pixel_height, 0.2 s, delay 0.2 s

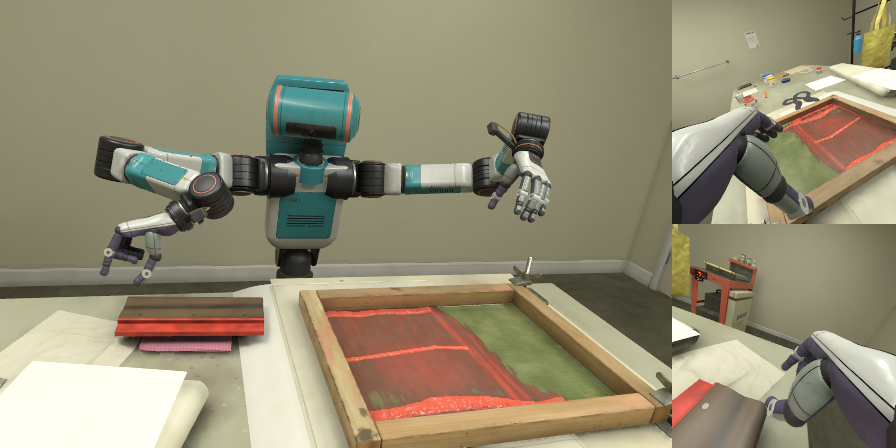R -356 435 836, -23 89 -40, -95 -30 -12, 25, tips 15 17 122, 15 77 123, 6 37 87, -9 31 78, -18 32 71. L 386 283 992, -39 89 -23, -16 18 97, 93, tips 15 10 122, 21 -103 119, 4 -105 123, -13 -106 119, -28 -102 98. Camera 504, 3 34 94, 100 -10 0

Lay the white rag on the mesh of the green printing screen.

R104273068501533488501t500500500i500501500m500500500r500500499l501500500 L505207220500500500500
